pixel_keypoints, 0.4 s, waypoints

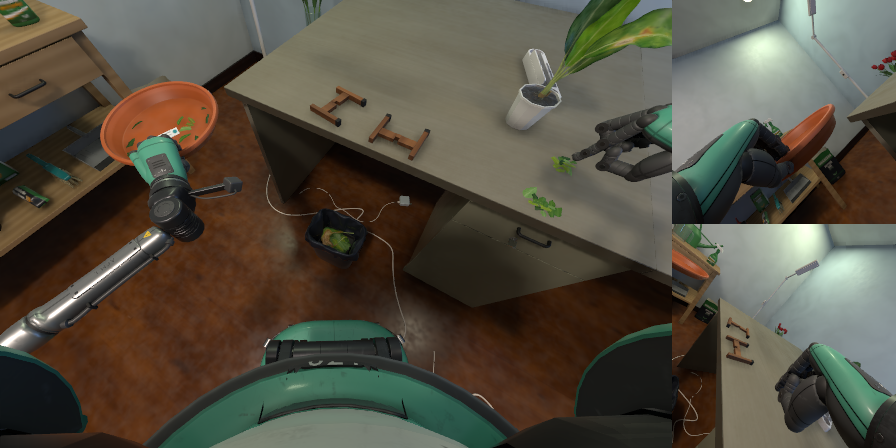R 406 -114 368, -21 -4 98, -42 -90 -12, 0, tips 21 43 81, 18 46 124, 7 44 75, -10 40 66, -22 39 60. L -355 -154 504, -39 -27 88, 32 86 40, 0, tips 16 -41 124, 22 -53 126, 5 -52 125, -12 -57 120, -27 -54 109. Base. Head -1 51. Camera 1203, 0 -46 -89

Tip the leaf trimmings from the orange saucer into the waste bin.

R746345673661401614657386617t500501500i500502501m500500500r500500501l500500500 L374443620389437603386425606t502462478i497528485m500514491r500504499l499501500 B500500500
